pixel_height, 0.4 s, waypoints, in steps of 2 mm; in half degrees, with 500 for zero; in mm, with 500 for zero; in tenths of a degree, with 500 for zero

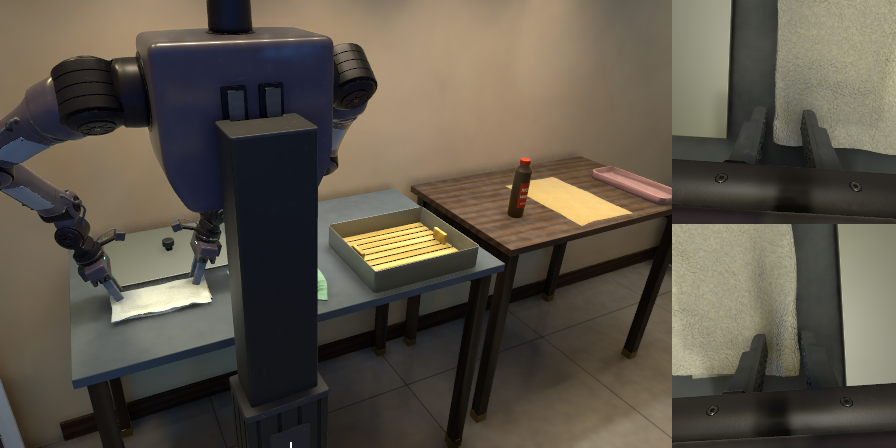R -381 786 1222, -31 94 -14, -42 0 91, 30. L -567 785 1137, 31 94 14, 42 0 -91, 30. Base. Camera 1630, 1 45 89, 100 -2 0

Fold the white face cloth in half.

R193267435 L115282435500500500500 B500500500
